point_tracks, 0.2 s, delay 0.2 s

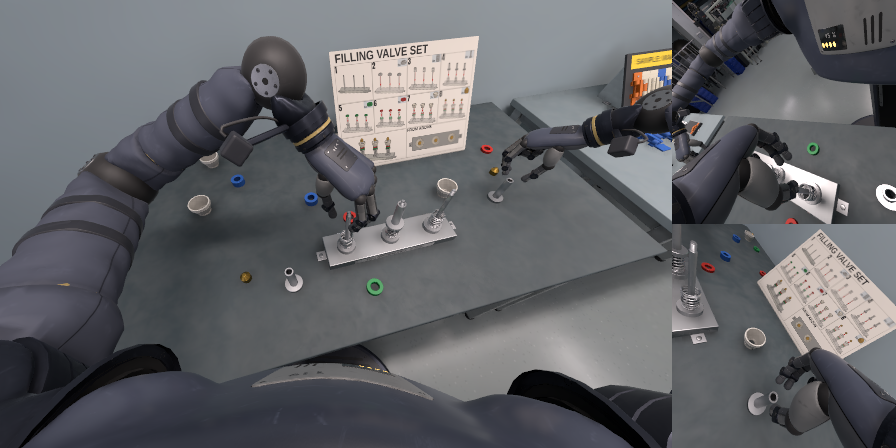R 449 -127 570, 0 56 83, -73 -57 38, 27, tips 15 26 124, 24 68 126, 6 68 126, -10 40 66, -21 39 60. L 13 -11 395, 0 55 83, -87 -40 27, 28, tips 15 -25 125, 23 -68 125, 6 -68 125, -10 -40 66, -22 -39 60. Base. Camera 503, 0 -55 -83
0: (554.5, 128.0, 0.471)
1: (526.4, 176.4, 0.561)
2: (506.6, 167.1, 0.579)
3: (0.015, 0.026, 0.124)
4: (0.024, 0.068, 0.126)
5: (0.006, 0.068, 0.126)
6: (-0.010, 0.040, 0.066)
7: (-0.021, 0.039, 0.060)
10: (345.4, 162.3, 0.295)
11: (330.7, 211.1, 0.401)
12: (355.4, 222.1, 0.389)
13: (0.015, -0.025, 0.125)
14: (0.023, -0.068, 0.125)
15: (0.006, -0.068, 0.125)
16: (-0.010, -0.040, 0.066)
17: (-0.022, -0.039, 0.060)
base: (0.000, 0.000, 0.000)

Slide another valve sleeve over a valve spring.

0: (554.6, 127.9, 0.470)
1: (526.5, 176.4, 0.561)
2: (506.6, 167.0, 0.579)
3: (0.015, 0.025, 0.124)
5: (0.006, 0.069, 0.125)
6: (-0.010, 0.040, 0.067)
10: (290.9, 209.7, 0.318)
11: (291.9, 242.5, 0.426)
12: (311.0, 257.2, 0.410)
16: (-0.010, -0.040, 0.065)
